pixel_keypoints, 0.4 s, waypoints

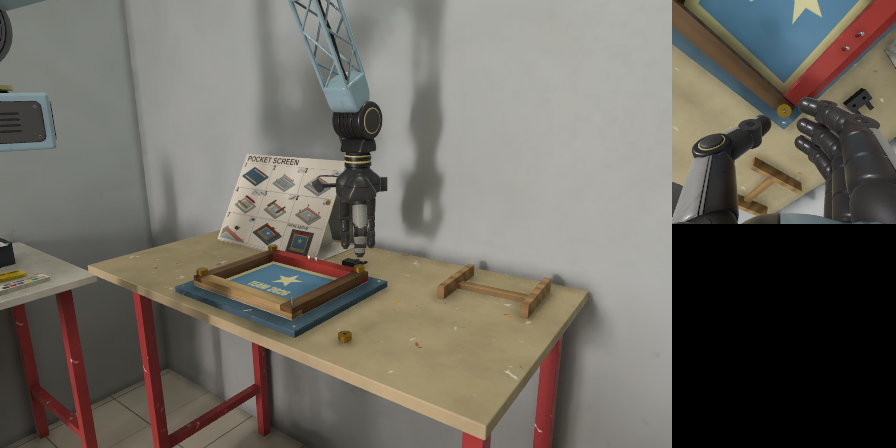R 53 43 1123, 2 96 27, -2 -27 96, 34, tips 0 -30 176, 30 27 178, 0 28 178, -30 28 178. Camera 433, -2 -97 -25

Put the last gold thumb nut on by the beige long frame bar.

R521423490523507487521495493t500500500i500500500m500500500r500500500
